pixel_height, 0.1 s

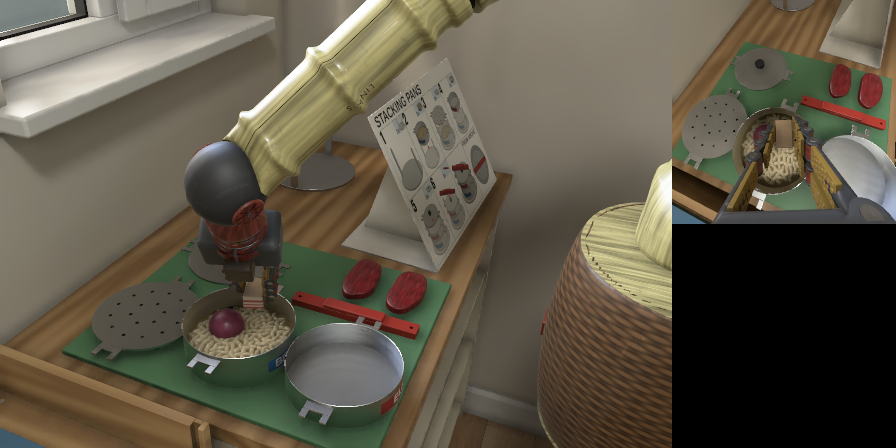R -101 504 690, 0 83 56, 100 1 -1, 28. Base. Camera 626, 1 51 86, 100 -2 0

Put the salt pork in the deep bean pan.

R237303114499489500494 B500500500
